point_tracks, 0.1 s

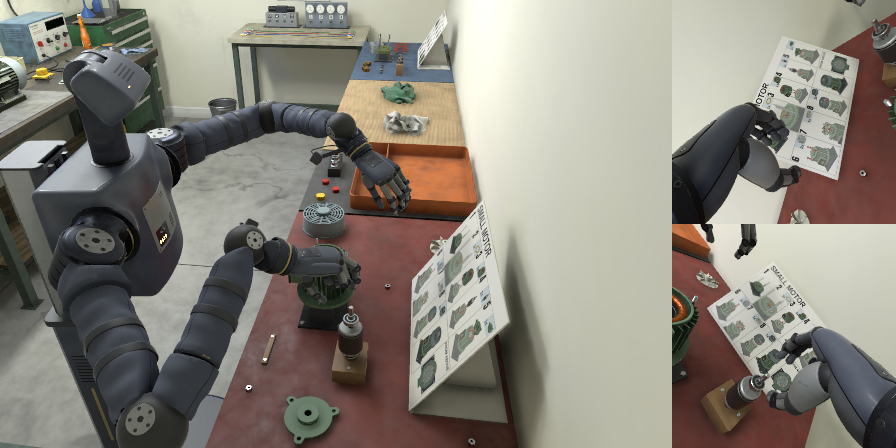R 0 129 1004, 35 76 55, 87 -48 11, 48, tips 15 15 124, 24 78 125, 6 78 125, -10 40 66, -21 39 59. L 126 -42 1234, 36 82 45, -52 -22 83, 46, tips 15 -16 124, 21 -77 126, 4 -78 125, -13 -78 122, -28 -80 109. Base. Camera 873, -1 -84 -54
0: (312.1, 243.7, 0.938)
1: (319.9, 297.6, 1.000)
2: (350.1, 280.6, 1.007)
3: (0.015, 0.015, 0.124)
4: (0.024, 0.078, 0.125)
5: (0.006, 0.078, 0.125)
6: (-0.010, 0.040, 0.066)
7: (-0.021, 0.039, 0.059)
10: (370.9, 162.1, 1.180)
11: (379.2, 202.9, 1.261)
12: (395.8, 208.3, 1.206)
13: (0.015, -0.016, 0.124)
14: (0.021, -0.077, 0.126)
15: (0.004, -0.078, 0.125)
16: (-0.013, -0.078, 0.122)
17: (-0.028, -0.080, 0.109)
base: (0.000, 0.000, 0.000)

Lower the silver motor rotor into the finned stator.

0: (316.0, 243.4, 0.939)
1: (321.9, 297.5, 1.001)
2: (352.2, 281.1, 1.009)
5: (0.007, 0.078, 0.125)
6: (-0.010, 0.040, 0.067)
7: (-0.021, 0.039, 0.060)
10: (370.8, 162.1, 1.180)
11: (379.1, 202.9, 1.261)
12: (395.7, 208.3, 1.206)
13: (0.016, -0.016, 0.124)
16: (-0.013, -0.079, 0.122)
